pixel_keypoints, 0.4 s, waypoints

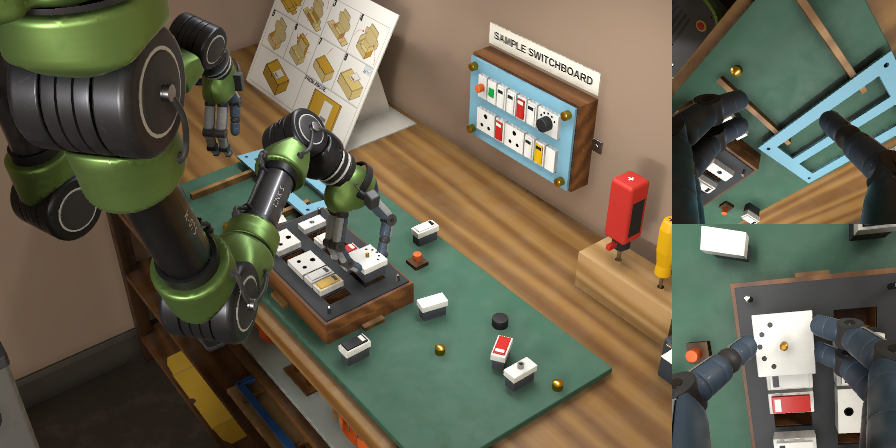R 50 51 1468, 24 91 34, -83 37 -41, 39, tips 0 -28 145, 12 28 146, -12 28 145. L -196 -156 1662, 6 81 59, 23 -58 78, 56, tips 0 37 146, 12 -36 146, -12 -36 147. Base. Camera 1006, -6 -81 -59

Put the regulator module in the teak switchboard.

R512453505542547502519564507t500516495i500485497m500485496 L384282500400354501385388499t500500500i500500500m500500500 B500500500
